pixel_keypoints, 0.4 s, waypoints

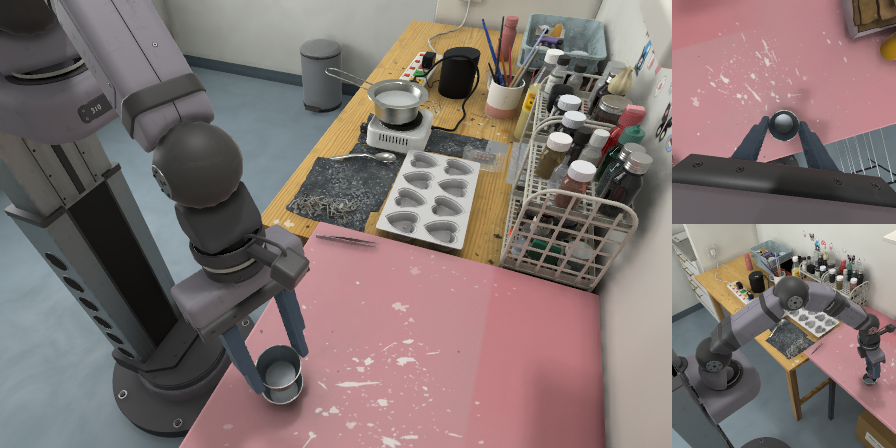R -72 169 502, 15 80 58, -73 49 -48, 56. Camera 581, -1 -71 -71

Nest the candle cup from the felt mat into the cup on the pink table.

R418627569464694556420749563
